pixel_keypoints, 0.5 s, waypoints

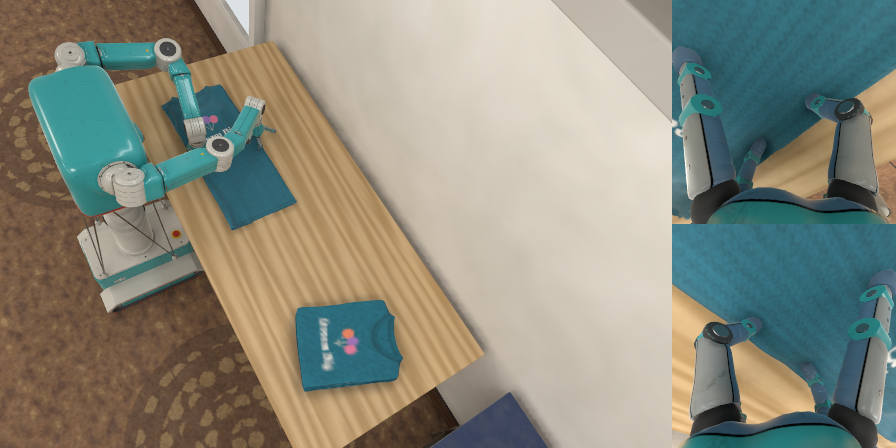R -344 -349 2031, -16 45 88, -52 -79 31, 66, tips 0 -40 123, 95 0 110, 0 39 123, -96 0 108. L -544 -251 1942, -16 46 87, 52 79 -32, 66, tips 0 39 123, 94 0 110, 0 -40 123, -96 0 109. Base. Camera 1691, 16 -45 -88

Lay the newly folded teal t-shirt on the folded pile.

R418349502421385502414366501t500507500i502500499m500495500r500500500 L362378502368416503361395501t500493500i502500498m500506500r500500500 B500500500
